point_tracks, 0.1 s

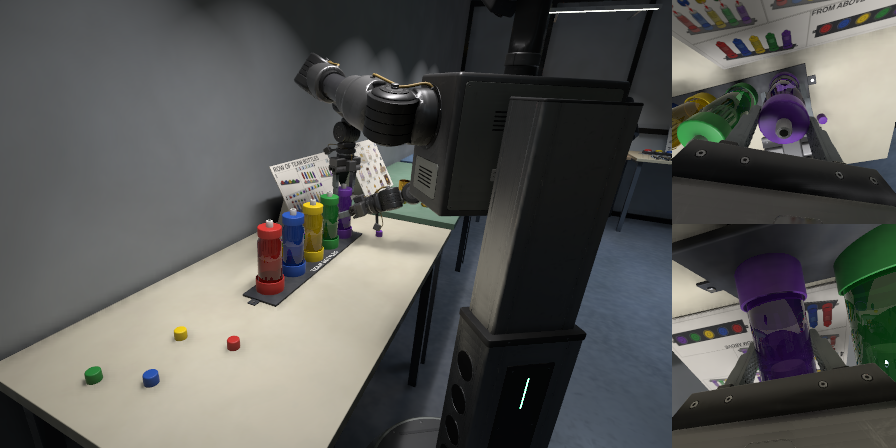R 18 -38 1399, -83 23 51, -44 31 -85, 65. L 28 -125 1365, -5 94 34, 79 -17 58, 63. Base. Camera 537, 4 -94 -34
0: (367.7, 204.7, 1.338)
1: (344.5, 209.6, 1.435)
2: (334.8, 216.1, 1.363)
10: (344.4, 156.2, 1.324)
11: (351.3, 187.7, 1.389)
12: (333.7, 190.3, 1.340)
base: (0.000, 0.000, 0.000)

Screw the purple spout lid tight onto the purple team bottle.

0: (367.7, 204.6, 1.339)
1: (343.6, 210.2, 1.428)
2: (335.9, 215.2, 1.371)
10: (344.3, 157.4, 1.325)
11: (352.4, 190.3, 1.370)
12: (332.6, 189.9, 1.363)
